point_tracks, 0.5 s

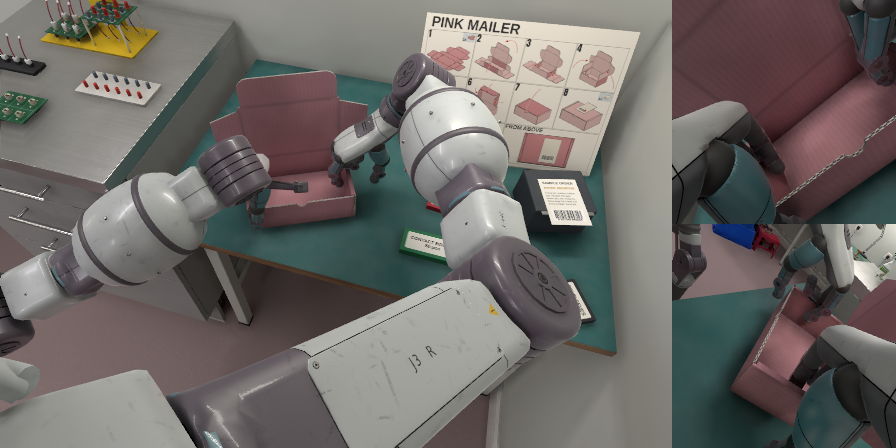R 45 -97 916, 2 51 86, -99 12 -4, 34, tips 21 20 154, 21 96 154, 8 54 92. L -160 -36 872, -9 60 79, 11 80 -59, 34, tips 22 -20 153, 21 -96 155, 9 -54 91. Base. Camera 740, 0 -58 -82
0: (357.1, 139.8, 0.813)
1: (368.5, 176.3, 0.917)
2: (343.3, 179.1, 0.915)
3: (0.021, 0.020, 0.154)
4: (0.021, 0.096, 0.154)
5: (0.008, 0.054, 0.092)
10: (252.8, 163.5, 0.777)
11: (256.3, 215.8, 0.856)
12: (256.2, 195.4, 0.888)
13: (0.022, -0.020, 0.153)
14: (0.021, -0.096, 0.155)
15: (0.009, -0.054, 0.091)
base: (0.000, 0.000, 0.000)

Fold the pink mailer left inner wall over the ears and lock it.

0: (356.7, 146.0, 0.829)
1: (369.5, 181.8, 0.931)
2: (344.5, 185.0, 0.930)
4: (0.021, 0.095, 0.154)
5: (0.008, 0.055, 0.099)
10: (256.3, 168.2, 0.797)
11: (259.5, 221.0, 0.872)
12: (259.5, 201.1, 0.906)
15: (0.008, -0.056, 0.095)
